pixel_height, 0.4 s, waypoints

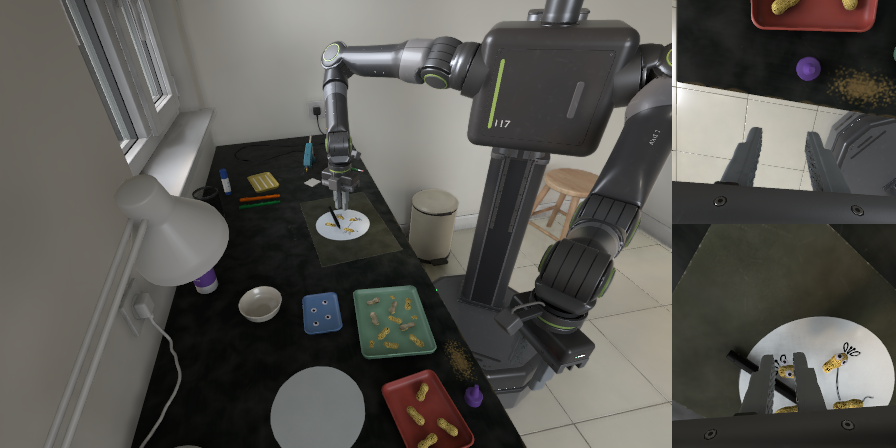R -11 598 963, 0 100 -1, 85 -1 -53, 16. L 282 529 328, -6 100 -4, -25 2 97, 39. Camera 632, -3 57 82, 100 5 0

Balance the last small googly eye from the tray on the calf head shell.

R341208022500500500494 L525368103
